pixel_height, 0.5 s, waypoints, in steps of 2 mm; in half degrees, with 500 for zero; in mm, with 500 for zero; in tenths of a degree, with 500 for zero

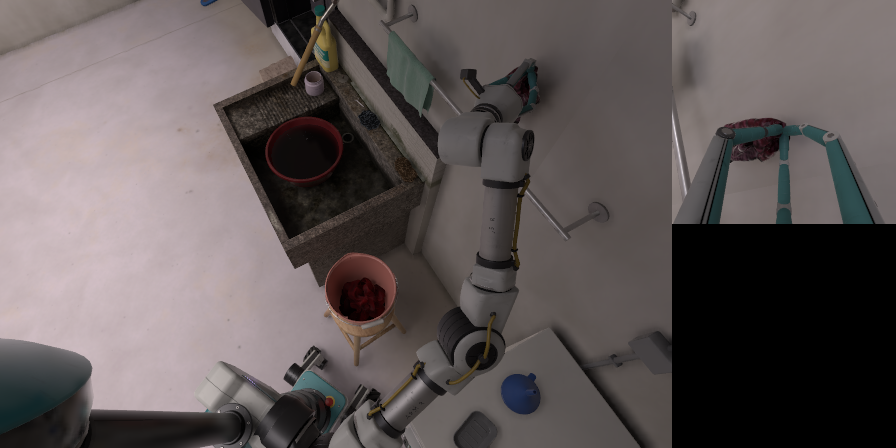R 341 642 630, 59 27 76, 77 -48 -43, 1, tips 0 -9 198, 3 3 200, -7 4 199. Base. Camera 2230, -8 90 42, 100 9 0

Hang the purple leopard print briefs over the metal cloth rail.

R519097753499500500573t500539480i452471464m548473467 B500500500
